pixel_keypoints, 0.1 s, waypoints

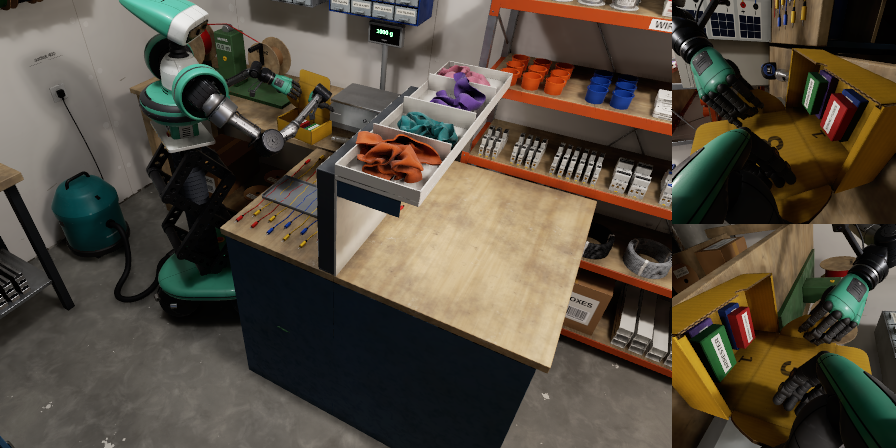R -54 -532 2205, 46 16 87, -78 -39 48, 44, tips 16 1 124, 21 59 126, 4 60 125, -12 60 122, -28 91 109. L -197 -604 2303, 48 17 86, -75 -42 51, 44, tips 15 2 124, 21 -54 125, 4 -59 126, -13 -63 121, -27 -59 109. Base. Camera 1982, 1 -78 -63

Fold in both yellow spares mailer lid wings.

R473308500491326501483321499t499501500i500496500m500497500r500497500l500500500 L444293499454307498462311502t499498500i500504500m500503500r500503500l500503500 B500500500
